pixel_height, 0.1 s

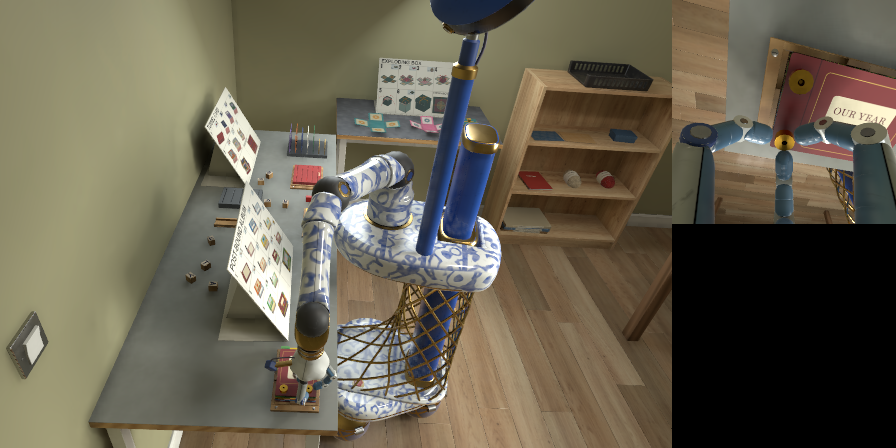R 0 1015 706, -1 100 1, 29 -1 96, 24, tips 0 -21 132, 17 10 131, -17 10 131. Base. Camera 1060, 4 59 81, 100 -7 0

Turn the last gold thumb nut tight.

R307389045500500500503t500500501i501501501m499500501
